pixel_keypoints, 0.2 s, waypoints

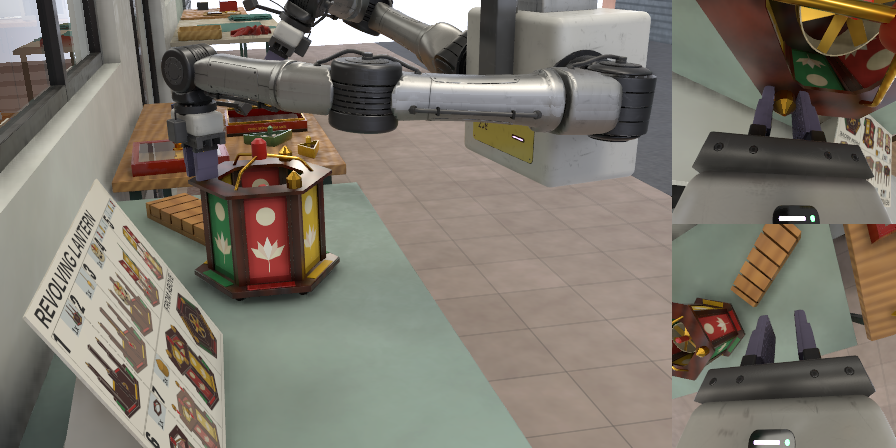R -137 -322 1547, -49 81 32, 5 -35 94, 27. L -229 -92 1268, 4 94 35, 59 26 -77, 25. Base. Camera 548, -3 -94 -35

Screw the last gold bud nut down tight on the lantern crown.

R461192500 L359314500374424494358412505 B500500500
